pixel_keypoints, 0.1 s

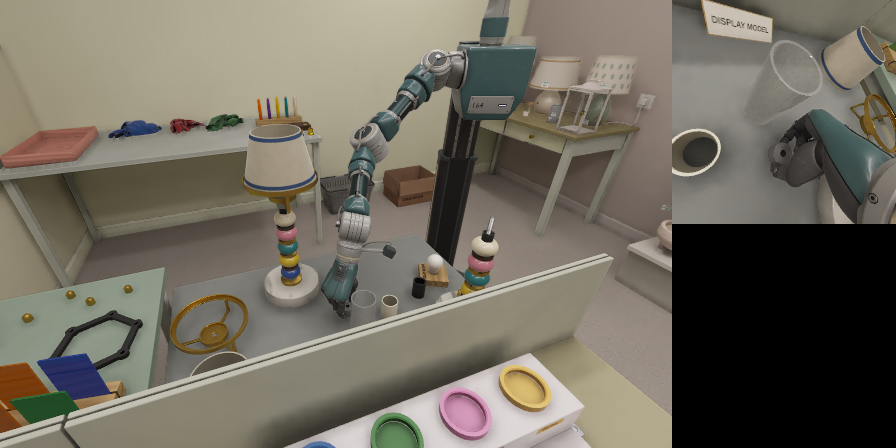R 29 222 867, 11 75 66, -49 62 -61, 17, tips 15 23 124, 16 67 125, 6 44 66, -9 40 59, -21 39 53. Base. Camera 659, -1 -86 -52

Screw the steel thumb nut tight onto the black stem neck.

R505581500512618495508629505t502518496i502484496m500500499r500501499l500500499 B500500500
